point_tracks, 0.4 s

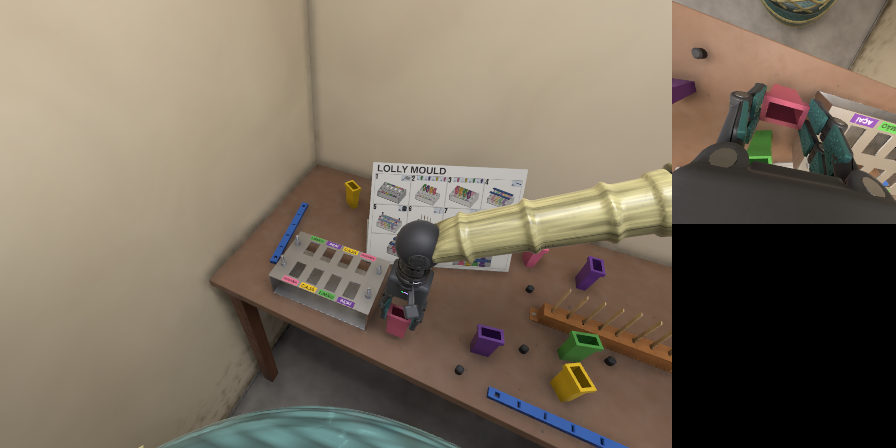R 147 198 729, 0 70 71, -91 -30 29, 54. Base. Camera 779, 0 -71 -71
0: (408.7, 280.2, 0.644)
1: (416.0, 317.0, 0.718)
2: (384.2, 304.5, 0.740)
base: (0.000, 0.000, 0.000)

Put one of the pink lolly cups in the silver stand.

0: (419.6, 245.0, 0.631)
1: (422.1, 288.6, 0.701)
2: (397.0, 272.6, 0.731)
